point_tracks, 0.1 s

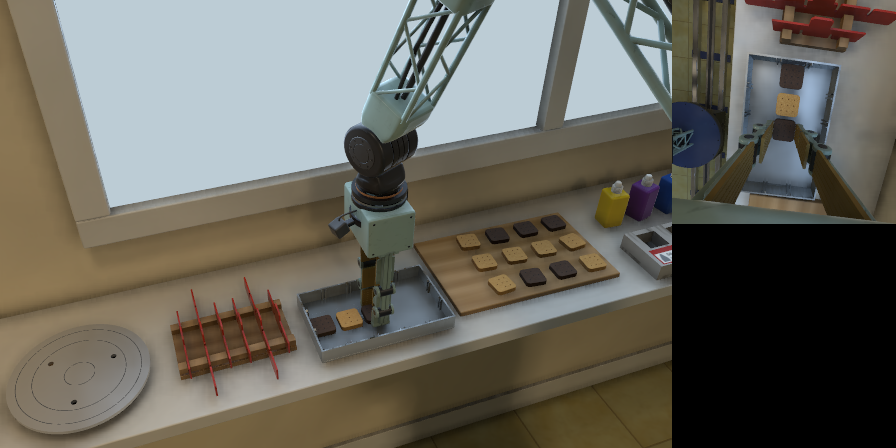R 71 147 1205, 1 80 60, -32 -57 76, 43. Camera 873, -1 -80 -60
0: (375.8, 252.6, 1.133)
1: (380.4, 314.9, 1.181)
2: (367.8, 292.1, 1.229)

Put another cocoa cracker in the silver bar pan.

0: (375.8, 252.6, 1.133)
1: (381.7, 317.3, 1.176)
2: (366.6, 289.9, 1.234)
